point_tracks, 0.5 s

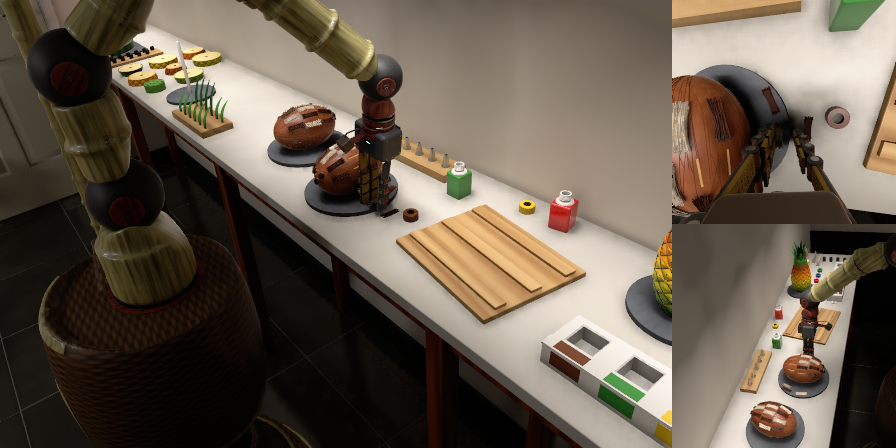R 85 -57 1202, 1 75 66, 60 52 -61, 29. Base. Camera 1510, -11 -83 -55
0: (376.3, 149.2, 1.123)
1: (367.1, 190.8, 1.216)
2: (381.9, 201.9, 1.187)
base: (0.000, 0.000, 0.000)

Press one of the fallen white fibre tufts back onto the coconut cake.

0: (369.2, 143.9, 1.135)
1: (366.0, 190.1, 1.219)
2: (380.7, 198.4, 1.185)
